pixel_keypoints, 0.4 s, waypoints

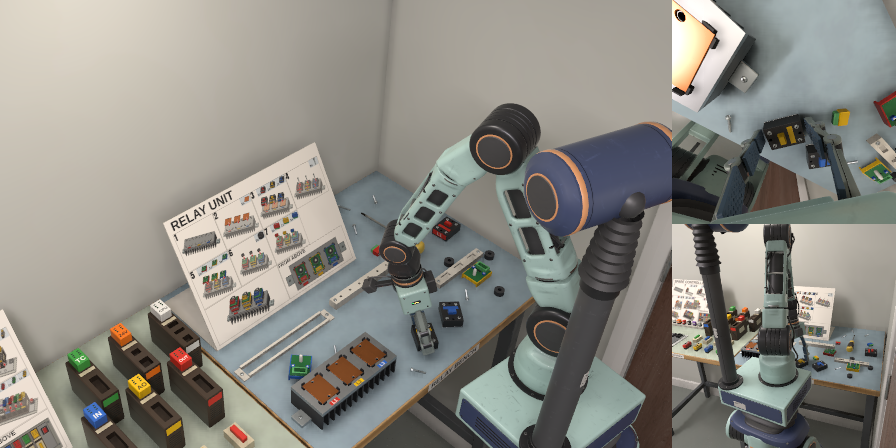R 185 233 1811, 23 71 67, -19 -64 74, 70. Base. Camera 1382, 4 -76 -65

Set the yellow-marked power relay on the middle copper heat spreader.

R575606500589677504580643496
